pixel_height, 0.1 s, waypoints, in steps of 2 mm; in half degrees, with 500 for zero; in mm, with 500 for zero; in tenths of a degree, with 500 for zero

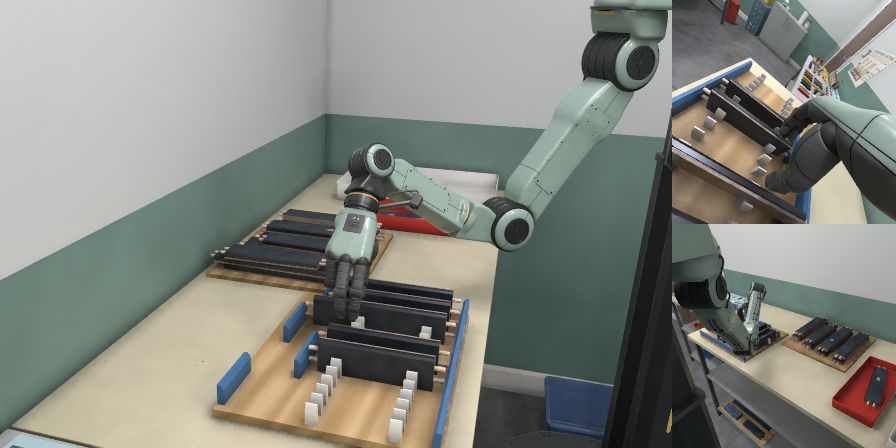R 45 513 1054, -5 100 -2, -28 -4 -96, 71, tips 19 11 148, 30 101 150, 8 101 150, -13 49 79. Base. Camera 1443, 1 33 94, 100 -2 0

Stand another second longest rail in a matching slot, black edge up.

R341280465499500495504t500498500i500502500m500502500r500500501 B500500500
